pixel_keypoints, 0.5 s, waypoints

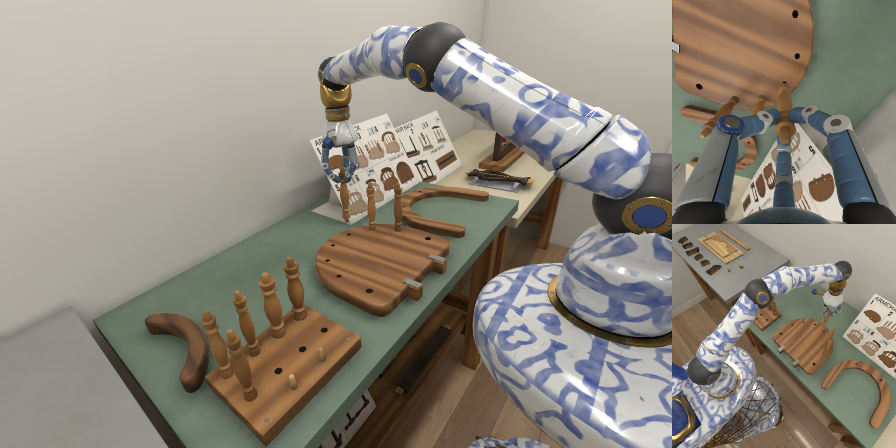R 19 -126 911, 9 88 46, -68 -28 68, 13, tips 0 -13 146, 13 7 146, -13 7 146. Base. Camera 537, -9 -88 -47

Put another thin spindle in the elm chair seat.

R503361510509430515504427506t500509495i487495494m513492492
